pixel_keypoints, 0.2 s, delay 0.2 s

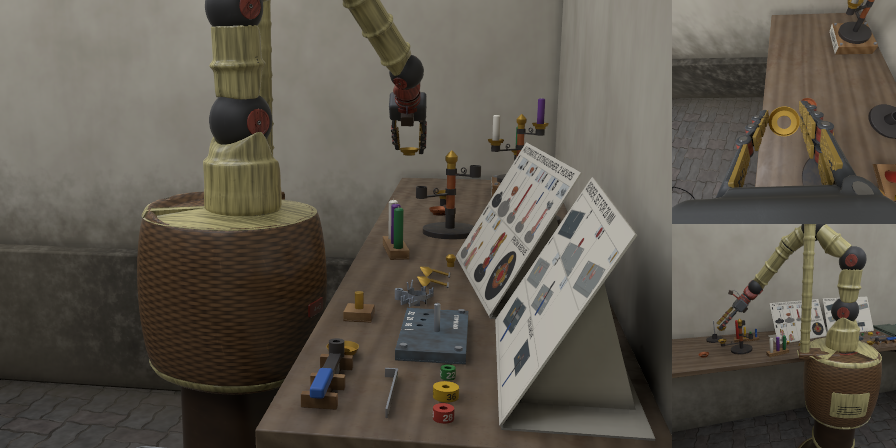R 195 -216 2237, 10 53 84, 99 2 -13, 50. Camera 499, -1 -98 -22

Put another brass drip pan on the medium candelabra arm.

R573318457569364459592365455
